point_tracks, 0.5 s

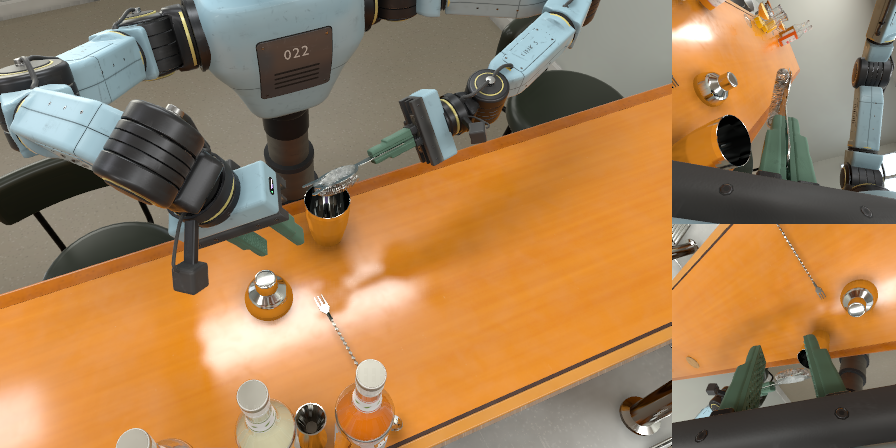R -68 18 618, 41 36 84, -90 28 32, 38. L 66 -110 844, -86 47 -18, -39 -85 -37, 1. Camera 1841, 1 -57 -82
0: (213.1, 196.8, 0.517)
1: (297.9, 231.5, 0.608)
2: (254.3, 245.2, 0.627)
10: (439.2, 120.0, 0.867)
11: (374.1, 147.3, 0.841)
12: (378.8, 159.0, 0.848)

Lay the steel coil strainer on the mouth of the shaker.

0: (213.1, 196.8, 0.517)
1: (297.9, 231.5, 0.608)
2: (254.3, 245.3, 0.627)
10: (423.6, 139.5, 0.951)
11: (368.1, 162.4, 0.906)
12: (367.5, 170.2, 0.922)
